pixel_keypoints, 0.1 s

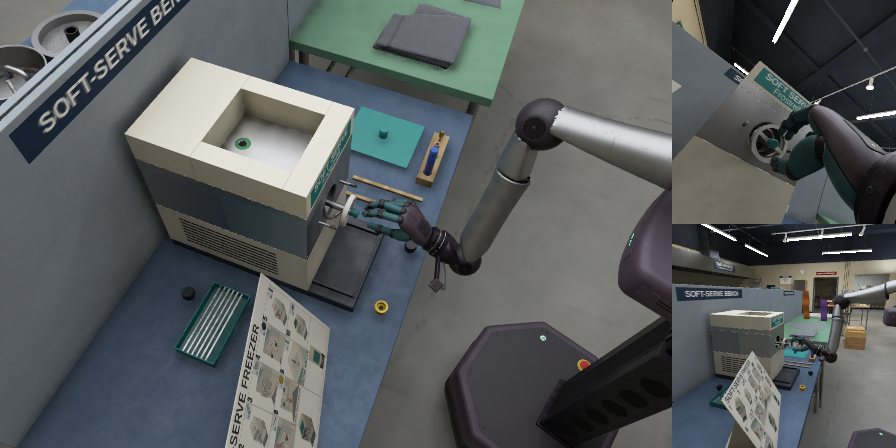R 81 -12 1145, -90 -17 39, -21 -62 -76, 35, tips 15 22 124, 24 72 125, 6 72 125, -10 40 66, -21 39 60. Base. Camera 1188, 4 -55 -83

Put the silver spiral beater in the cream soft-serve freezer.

R584505502536501498532481503t500500500i500499500m500500500r500500499l499500500
